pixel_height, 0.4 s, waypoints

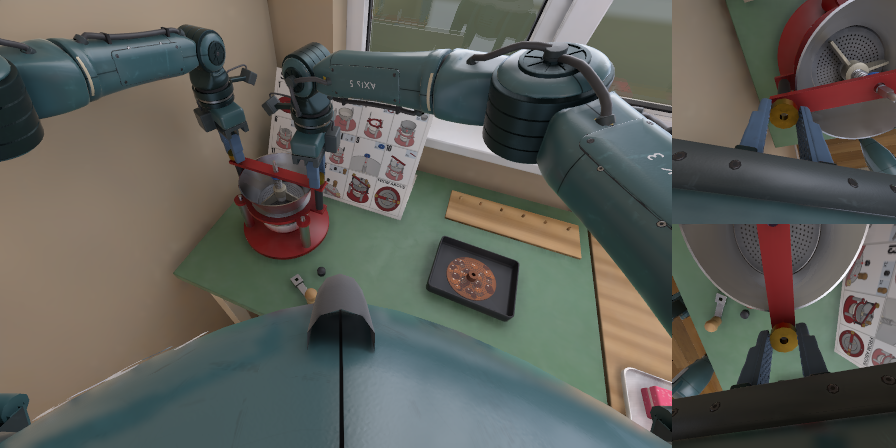R -38 414 439, 1 100 -1, 25 0 97, 27. L -222 415 515, -1 100 0, 66 0 -75, 29. Base. Head 1 53. Camera 624, 0 79 61, 100 0 0

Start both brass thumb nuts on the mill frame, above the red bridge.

R316176208501601500494 L234152208499600500489 B500500500 E500500
